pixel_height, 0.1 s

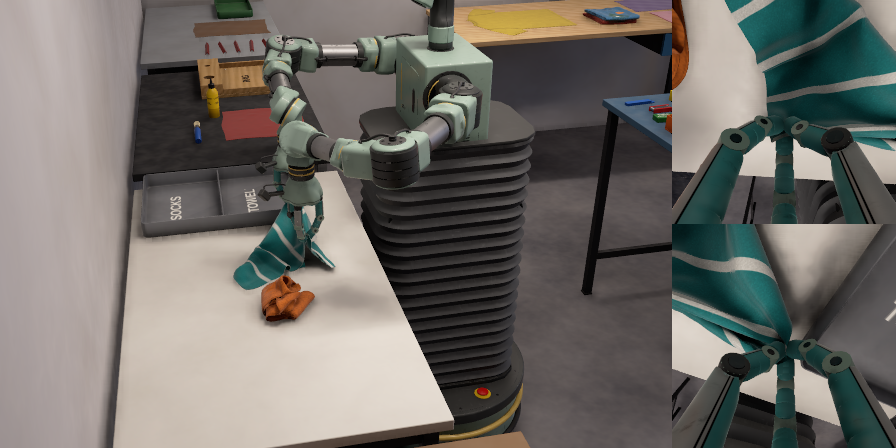R -129 886 1809, 0 100 1, -17 -1 99, 2, tips 0 -6 148, 9 6 148, -8 7 148. L -93 894 1638, 0 100 0, -72 0 69, 2, tips 0 8 148, 8 -4 149, -9 -5 149. Base. Camera 977, -1 47 88, 100 2 0

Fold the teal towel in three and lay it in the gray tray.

R291193108500500500529t500527482i470482474m530480474 L300225109499520500532t500474483i468518473m533519473
